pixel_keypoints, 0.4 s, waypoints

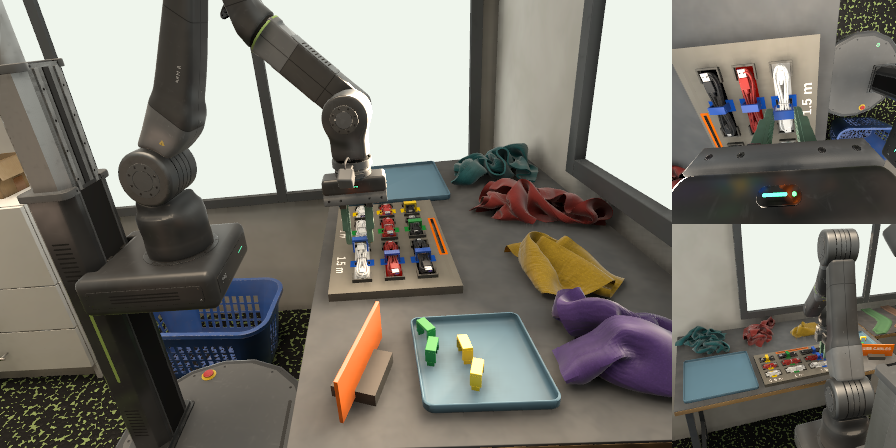R 44 22 804, 11 90 41, -99 8 10, 28. Base. Camera 433, -11 -90 -41

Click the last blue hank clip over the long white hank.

R517436508528524509518526506 B500500500
